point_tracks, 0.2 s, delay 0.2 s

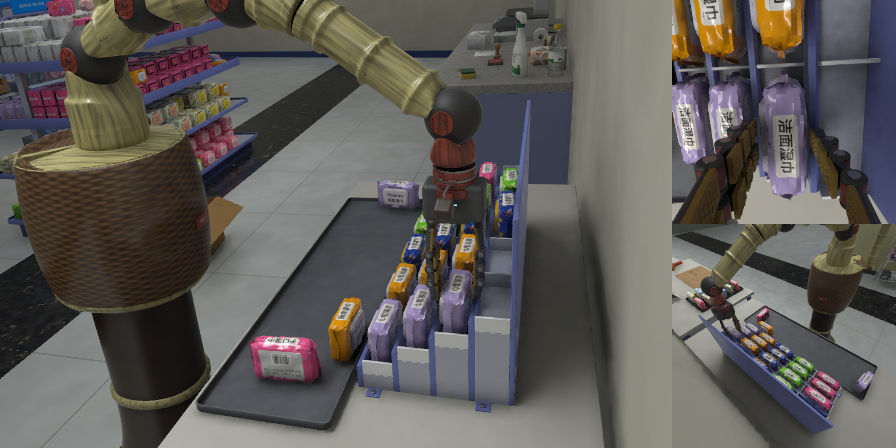R 195 97 987, 10 91 40, 95 4 -32, 52. Base. Camera 678, -10 -91 -40
0: (454.0, 215.4, 0.939)
1: (433.1, 281.5, 0.999)
2: (477.9, 284.8, 0.976)
base: (0.000, 0.000, 0.000)

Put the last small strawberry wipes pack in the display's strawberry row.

0: (453.0, 199.1, 0.928)
1: (432.0, 267.0, 0.988)
2: (477.3, 269.9, 0.965)
